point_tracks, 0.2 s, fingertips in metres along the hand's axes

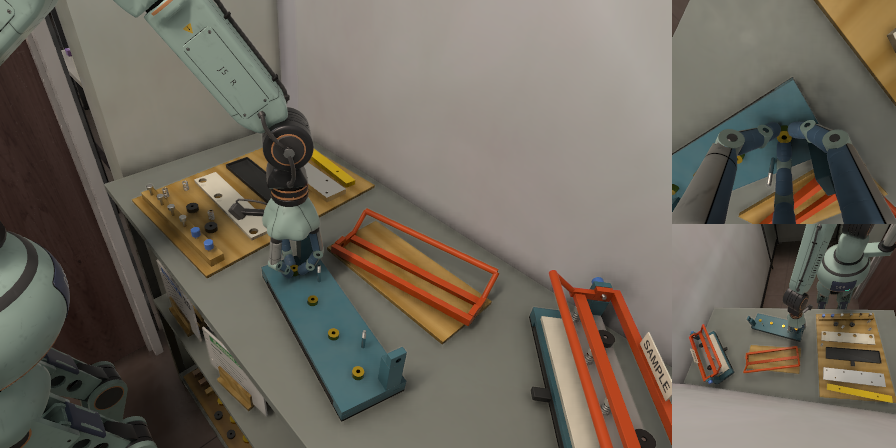R -77 77 813, -2 81 59, 57 -48 67, 12, tips 0 -13 147, 12 7 146, -13 8 146. Base. Camera 614, 3 -78 -63
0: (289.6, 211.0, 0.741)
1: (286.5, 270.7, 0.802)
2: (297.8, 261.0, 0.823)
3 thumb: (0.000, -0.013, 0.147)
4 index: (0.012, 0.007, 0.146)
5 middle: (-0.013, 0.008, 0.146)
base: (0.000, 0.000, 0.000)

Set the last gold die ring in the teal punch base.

0: (289.6, 210.9, 0.741)
1: (285.8, 271.2, 0.800)
2: (298.4, 260.4, 0.824)
3 thumb: (0.000, -0.016, 0.147)
4 index: (0.014, 0.009, 0.146)
5 middle: (-0.016, 0.009, 0.147)
